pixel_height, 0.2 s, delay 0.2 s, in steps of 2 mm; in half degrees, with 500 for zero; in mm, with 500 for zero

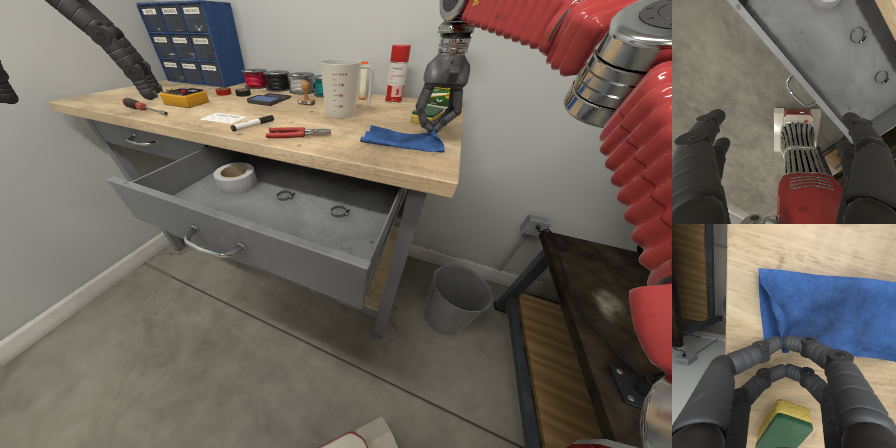R 247 197 607, 0 100 0, -98 0 20, 0, tips 18 -8 143, 18 6 143, -18 6 143, -18 -4 142. L -305 58 306, 0 100 0, 93 0 36, 126, tips 18 74 147, 18 -74 147, -18 -74 147, -18 74 147. Camera 1130, 0 66 75, 100 0 0

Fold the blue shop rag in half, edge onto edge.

R432127462501510500500t501522487i500468478m500469480r500530480 L075088536
